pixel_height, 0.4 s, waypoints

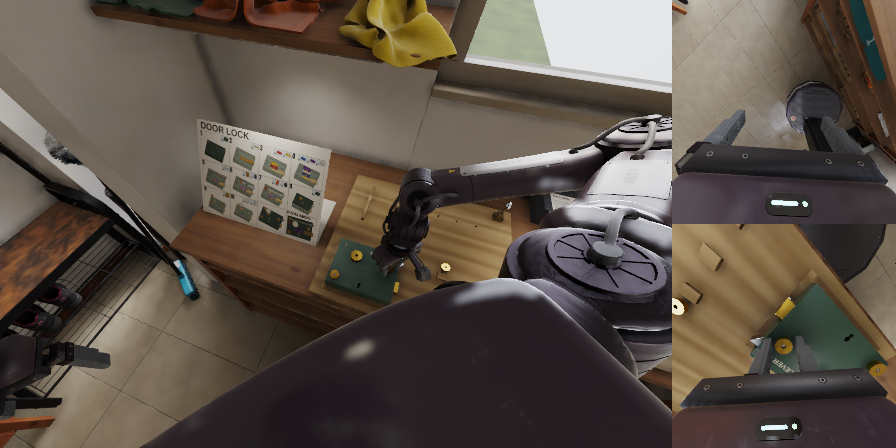R 147 626 284, 0 100 0, -88 0 -47, 32. L -409 432 13, 0 100 0, 86 0 50, 110. Base. Head -30 56. Camera 697, 0 83 56, 100 0 0

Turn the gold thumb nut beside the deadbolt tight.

R389267071500391500500 L053383264 B500500500 E500500
